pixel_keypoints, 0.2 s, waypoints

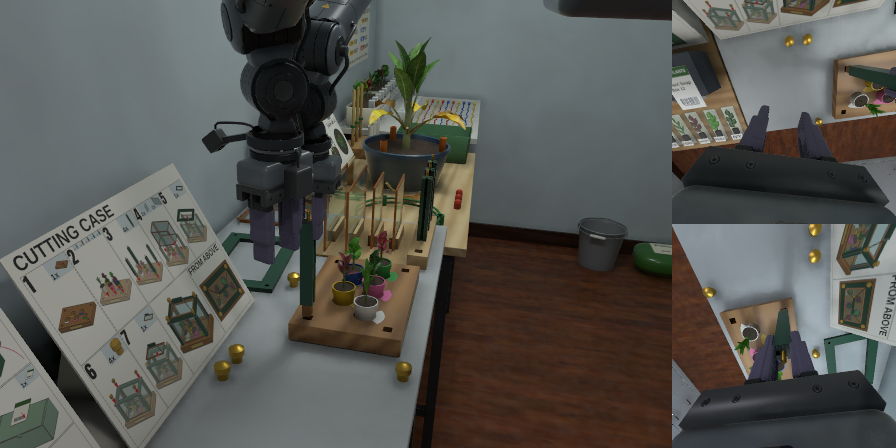R -45 9 965, -2 92 38, -97 -11 21, 21. L -77 29 777, -2 92 38, 55 -30 78, 42. Base. Camera 571, 3 -92 -38

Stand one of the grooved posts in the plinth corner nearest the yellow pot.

R473405502478511504466509500 L439400500 B500500500
